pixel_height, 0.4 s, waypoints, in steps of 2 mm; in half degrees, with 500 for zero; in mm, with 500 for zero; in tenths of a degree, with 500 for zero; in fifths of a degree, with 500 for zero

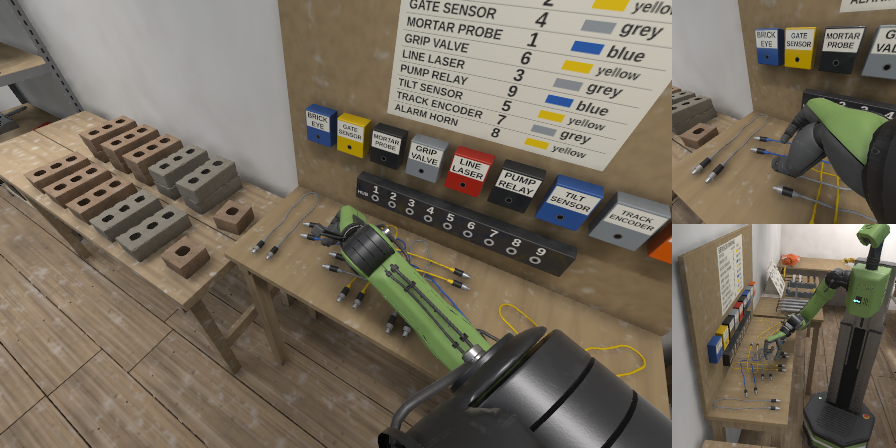R -16 527 480, -47 82 31, 35 -15 92, 15, tips 15 26 124, 16 68 125, 6 44 74, -10 40 67. Base. Head -34 46. Camera 1483, 0 72 70, 100 0 0

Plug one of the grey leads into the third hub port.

R346254433490512506500t500500500m501500500r500500500 B500500500
